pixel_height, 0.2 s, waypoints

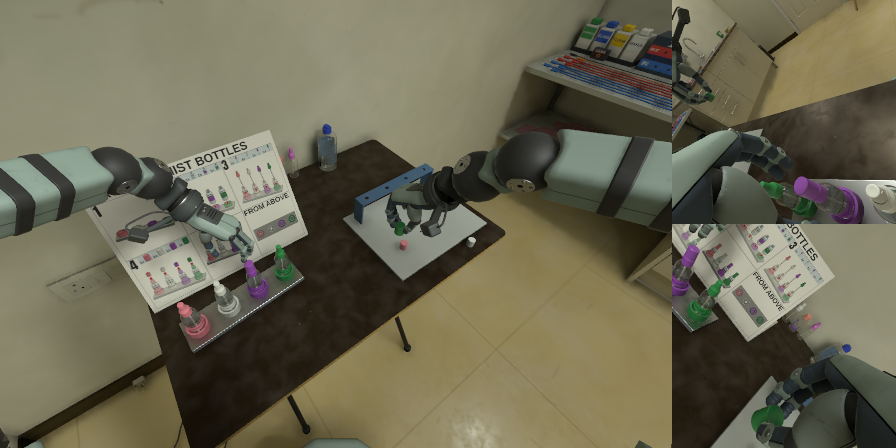R 127 440 392, 0 100 0, -63 0 78, 13, tips 12 26 104, 20 52 105, 4 52 105, -8 37 46. L -219 494 361, 1 100 -4, -99 2 12, 49, tips 12 -8 104, 20 -70 105, 5 -70 105, -8 -34 55. Base. Head 0 48. Camera 661, 0 74 67, 100 0 0

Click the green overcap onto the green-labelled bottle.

R398224220500500499487t502514495i498492497m501495498r500500500 L228253165500500500501t500500500i500500500m500500500r500500499 B508508551
